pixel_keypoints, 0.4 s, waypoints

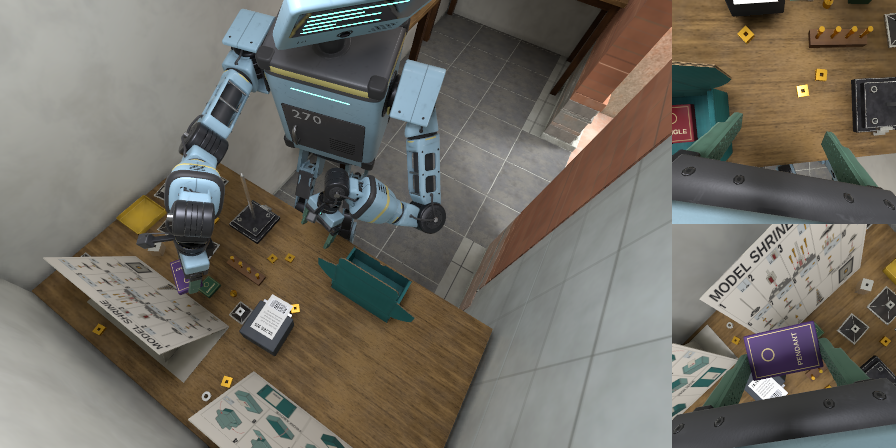R -348 112 813, -36 58 73, -44 -79 42, 84. L -64 27 1087, -32 64 70, -65 -68 34, 100. Base. Camera 1116, 6 -50 -86

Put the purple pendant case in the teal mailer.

R357527500359595502349544498 L491472500468491500492530500 B465535560
